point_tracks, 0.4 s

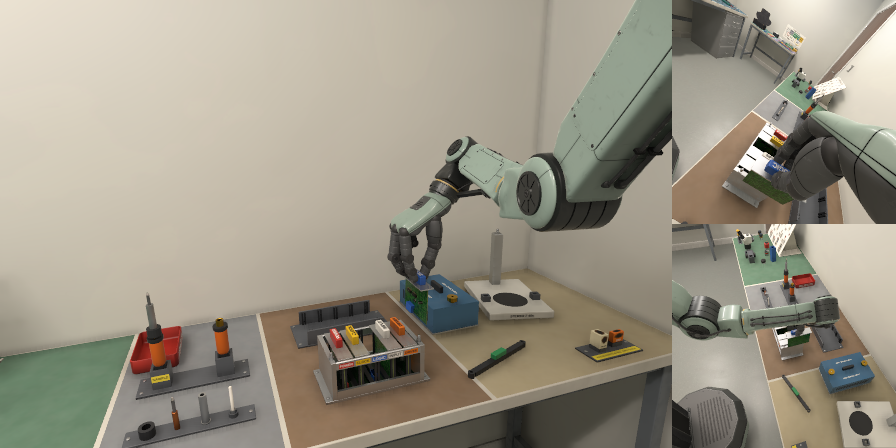R 168 100 854, 2 98 20, -96 8 -26, 8, tips 19 40 149, 30 67 151, 8 68 149, -13 52 67. Base. Camera 1340, -5 -97 -26
0: (416.5, 214.1, 0.830)
1: (421.6, 270.0, 0.858)
2: (409.4, 271.5, 0.850)
3: (0.019, 0.040, 0.149)
4: (0.030, 0.067, 0.151)
5: (0.008, 0.068, 0.149)
6: (-0.013, 0.052, 0.067)
base: (0.000, 0.000, 0.000)

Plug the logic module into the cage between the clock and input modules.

0: (413.2, 214.5, 0.828)
1: (416.7, 270.7, 0.855)
2: (407.8, 271.6, 0.850)
3: (0.025, 0.068, 0.139)
4: (0.027, 0.050, 0.145)
5: (0.007, 0.057, 0.144)
